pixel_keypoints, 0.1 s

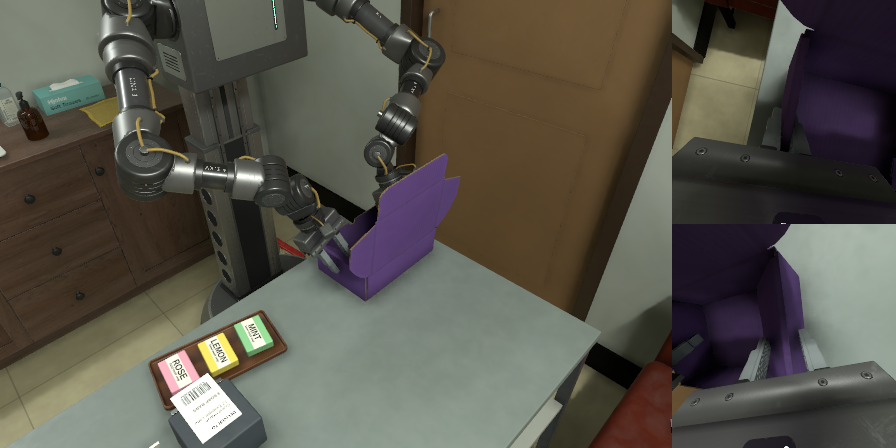R 10 84 1150, 50 70 51, -61 70 -37, 41. L 186 5 1277, 37 89 25, -73 45 -52, 9. Base. Camera 1609, -5 -79 -61

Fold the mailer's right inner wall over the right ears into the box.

R482501523513552509498573508 L554440501566506503573500500
